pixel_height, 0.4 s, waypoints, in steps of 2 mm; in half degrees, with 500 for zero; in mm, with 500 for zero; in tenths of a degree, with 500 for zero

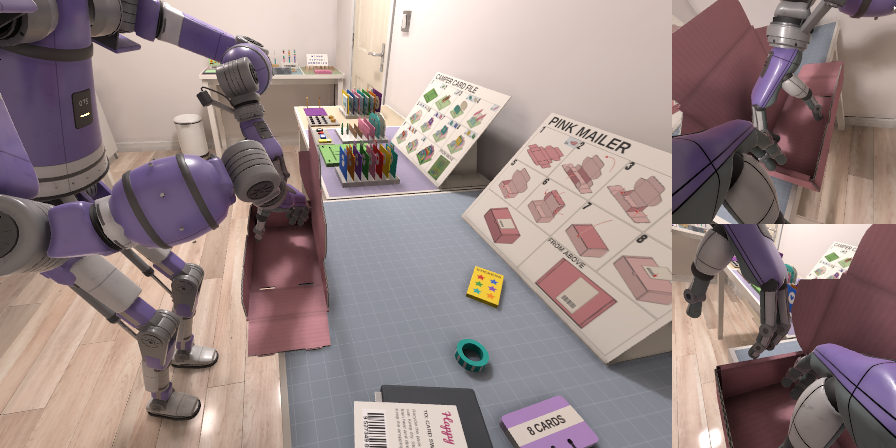R -117 376 544, -24 95 18, 58 0 81, 78, tips 15 -2 124, 21 95 125, 3 86 126, -13 95 121. L -174 327 641, -23 97 3, -79 -21 58, 77, tips 15 0 124, 21 -92 125, 4 -93 125, -13 -94 121. Base. Camera 1214, 2 56 83, 100 -3 0

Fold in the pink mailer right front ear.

R267213444497522499500t500502500i499498500m501506499r500499500 L256183443500500500501t500500500m500499500r500500500 B500500500
